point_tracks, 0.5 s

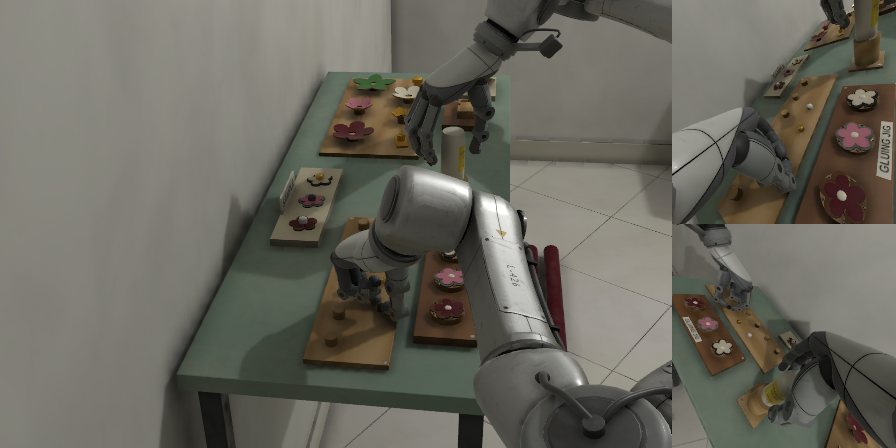R 167 -107 1234, 5 86 51, -96 17 -20, 53, tips 13 16 134, 25 86 135, 6 85 136, -11 86 131. L 57 105 1071, 13 82 56, 65 36 -67, 0, tips 18 -40 122, 19 -64 123, 7 -47 77, -11 -44 68. Camera 645, -5 -86 -51
0: (454.2, 68.4, 1.173)
1: (476.0, 144.4, 1.241)
2: (427.9, 152.3, 1.226)
3: (0.013, 0.016, 0.134)
4: (0.025, 0.086, 0.135)
5: (0.006, 0.085, 0.136)
6: (-0.011, 0.086, 0.131)
10: (370.5, 228.7, 1.003)
11: (386.3, 311.0, 1.064)
12: (375.3, 304.1, 1.077)
13: (0.018, -0.040, 0.122)
14: (0.019, -0.064, 0.123)
15: (0.007, -0.047, 0.077)
16: (-0.011, -0.044, 0.068)

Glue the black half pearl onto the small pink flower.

0: (455.2, 26.9, 1.153)
1: (477.3, 106.5, 1.221)
2: (428.5, 114.1, 1.206)
3: (0.012, 0.015, 0.134)
5: (0.006, 0.086, 0.135)
10: (404.1, 194.1, 1.002)
11: (418.0, 278.4, 1.063)
12: (406.6, 271.9, 1.076)
13: (0.018, -0.042, 0.122)
14: (0.019, -0.063, 0.123)
